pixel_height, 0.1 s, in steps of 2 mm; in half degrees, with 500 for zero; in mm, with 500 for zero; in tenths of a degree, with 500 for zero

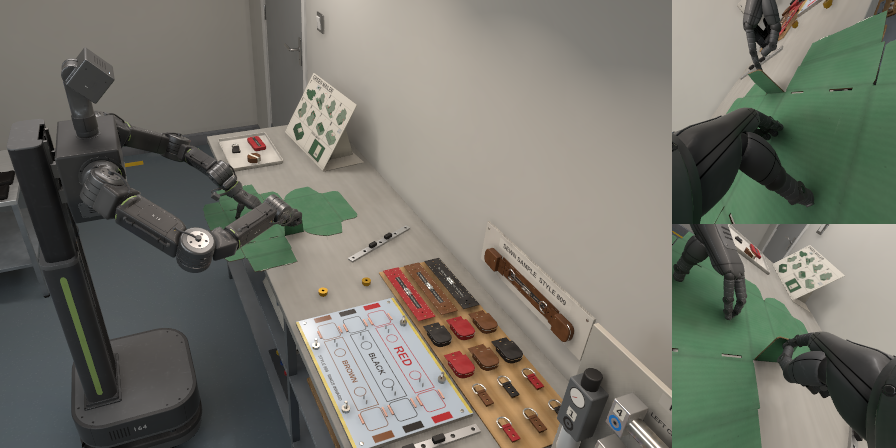R -149 1068 1573, 5 99 15, 27 -16 95, 0, tips 28 65 79, 25 93 102, 5 34 54, -8 32 50, -19 31 46. L -292 1113 1695, 2 100 0, -98 2 19, 81, tips 13 9 103, 17 -90 104, 3 -89 106, -11 -90 102, -24 -88 86. Base. Camera 1947, 0 55 83, 100 -1 0

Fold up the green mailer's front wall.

R283233441502508500500t500500500i499499500m500500500r500500500l500500500 L250222414500500502500t499500499i501500500m500500501 B500500500
